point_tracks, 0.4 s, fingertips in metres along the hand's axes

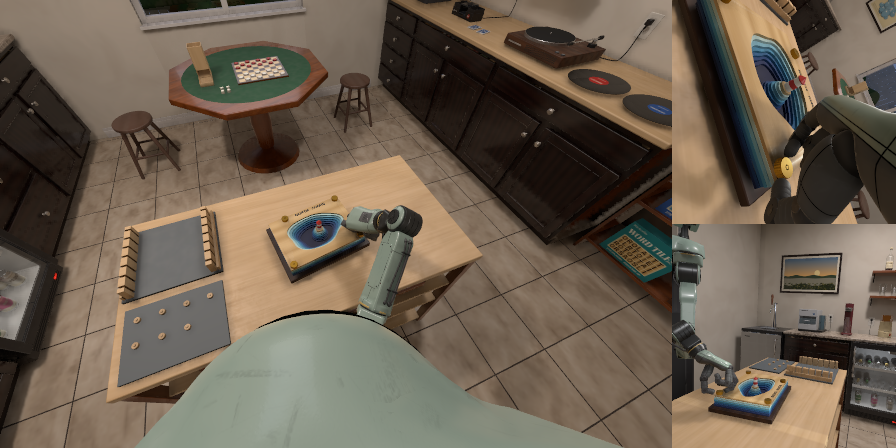R 86 31 888, 13 30 94, -88 -41 25, 18, tips 21 30 129, 23 80 131, 8 53 82, -13 49 74. Base. Camera 796, 0 -59 -81
0: (358.2, 221.3, 0.775)
1: (364.5, 234.2, 0.883)
2: (354.8, 229.6, 0.893)
3 thumb: (0.021, 0.030, 0.129)
4 index: (0.023, 0.080, 0.131)
5 middle: (0.008, 0.053, 0.082)
6 ring: (-0.013, 0.049, 0.074)
base: (0.000, 0.000, 0.000)

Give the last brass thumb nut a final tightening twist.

0: (358.1, 221.3, 0.774)
1: (364.3, 234.1, 0.883)
2: (355.0, 229.7, 0.892)
3 thumb: (0.022, 0.032, 0.129)
4 index: (0.023, 0.081, 0.131)
5 middle: (0.008, 0.052, 0.089)
6 ring: (-0.013, 0.048, 0.079)
